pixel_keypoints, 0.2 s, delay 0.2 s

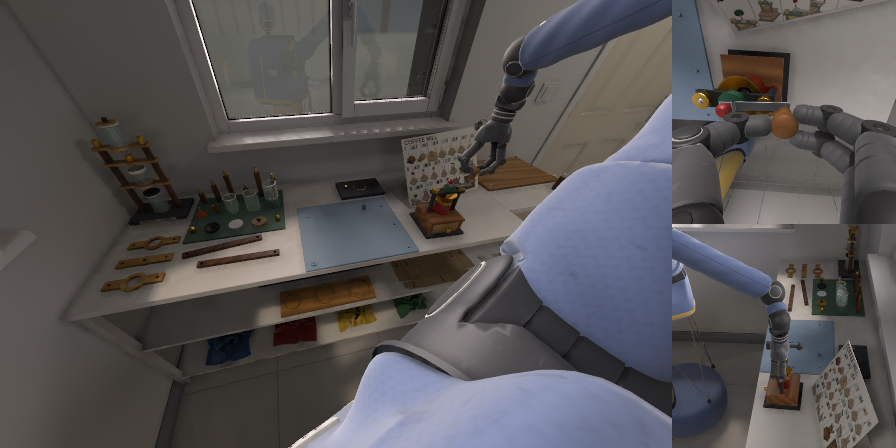R 497 -184 804, -6 77 64, 98 -6 17, 18, tips 0 -23 159, 15 18 160, -15 17 160. Base. Camera 627, 0 -75 -66

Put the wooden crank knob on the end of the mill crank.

R653374503634424504639424501t500505497i500494498m500496498 B500500500
